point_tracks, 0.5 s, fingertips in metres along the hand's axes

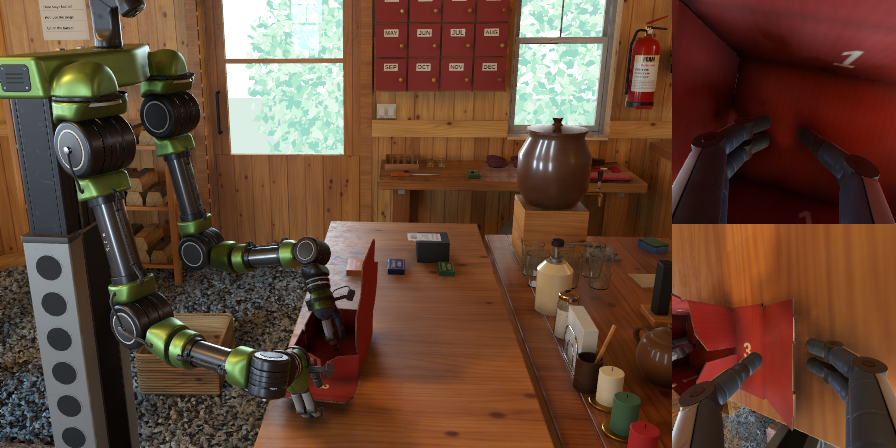R -42 372 1451, 35 64 68, -7 75 -66, 47, tips 0 -33 145, 12 32 147, -12 32 147. L 1 298 1733, 30 88 37, -7 40 -91, 29, tips 0 24 145, 12 -22 146, -12 -23 146. Base. Camera 1650, -1 -95 -30
0: (293.9, 367.8, 1.369)
1: (316.9, 381.1, 1.473)
2: (314.2, 409.6, 1.429)
3 thumb: (0.000, -0.033, 0.145)
4 index: (0.012, 0.032, 0.147)
5 middle: (-0.012, 0.032, 0.147)
10: (321.4, 299.4, 1.689)
11: (334.9, 343.9, 1.710)
12: (336.2, 333.3, 1.755)
13 thumb: (0.000, 0.024, 0.145)
14 index: (0.012, -0.022, 0.146)
15 middle: (-0.012, -0.023, 0.146)
base: (0.000, 0.000, 0.000)

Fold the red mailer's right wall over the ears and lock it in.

0: (297.6, 357.7, 1.412)
1: (319.7, 370.5, 1.517)
2: (317.2, 398.0, 1.473)
5 middle: (-0.012, 0.031, 0.147)
10: (321.3, 306.0, 1.692)
11: (333.9, 352.4, 1.708)
12: (335.7, 336.3, 1.772)
13 thumb: (0.000, 0.044, 0.149)
